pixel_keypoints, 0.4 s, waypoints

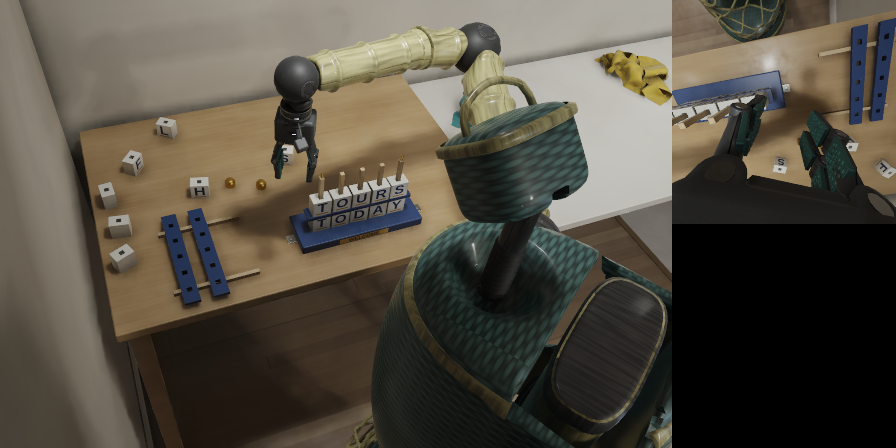R -90 -124 1371, -6 67 74, -99 -12 2, 56. Base. Camera 1178, 6 -66 -75

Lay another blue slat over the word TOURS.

R433372503444448491422420514
